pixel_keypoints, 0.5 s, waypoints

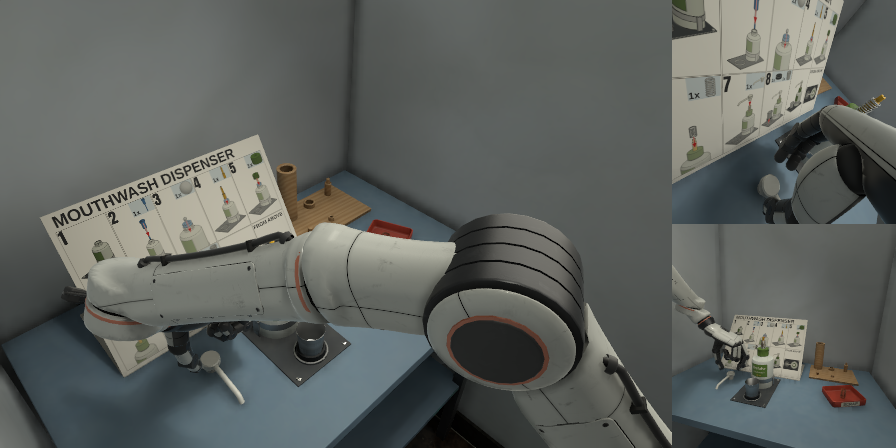R -218 206 811, -3 79 61, 34 -57 75, 51, tips 21 31 176, 34 103 178, 9 103 177, -14 57 94, -30 56 84. Camera 733, 3 -79 -62

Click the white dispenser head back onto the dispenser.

R364628525366716533382681514t501515498i499491499m500491499r500500497l500500498
